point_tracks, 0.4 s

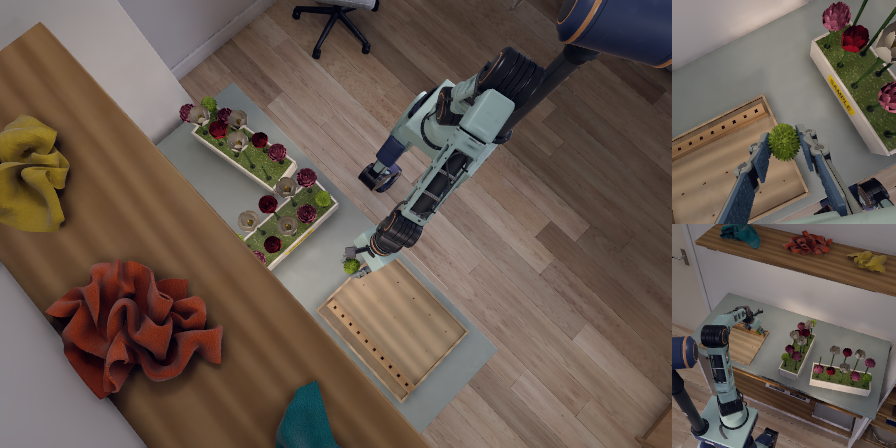R 46 119 1039, -36 39 85, -53 -83 16, 40. Base. Camera 1260, 0 -18 -98
0: (369.5, 251.3, 0.938)
1: (356.7, 273.9, 1.035)
2: (345.4, 256.0, 1.044)
base: (0.000, 0.000, 0.000)

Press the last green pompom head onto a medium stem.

0: (343.5, 231.4, 0.889)
1: (330.0, 255.1, 0.988)
2: (321.1, 236.0, 0.997)
